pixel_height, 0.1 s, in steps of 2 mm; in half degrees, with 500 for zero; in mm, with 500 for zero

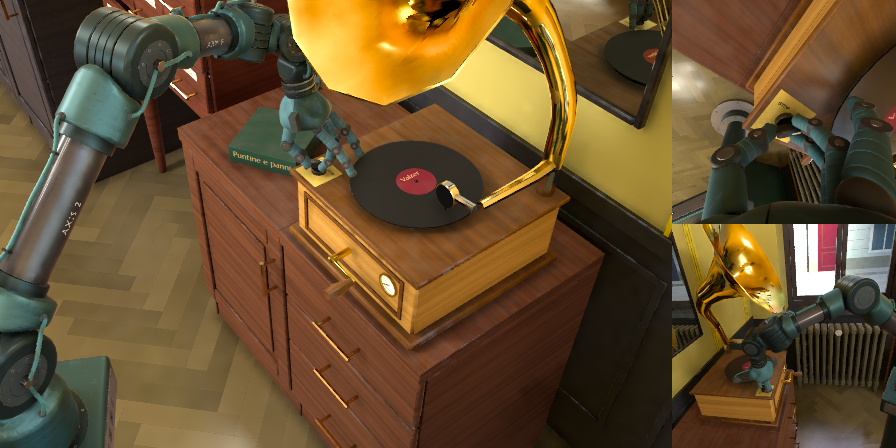R -36 922 1143, 18 97 -15, 96 -21 -21, 15, tips 0 -17 142, 35 78 145, 12 17 147, -12 15 146, -35 78 145. Camera 1840, 0 69 72, 100 0 0

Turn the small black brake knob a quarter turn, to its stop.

R315159460500501499486t500499500i500501500m500499500r500501500l500500500
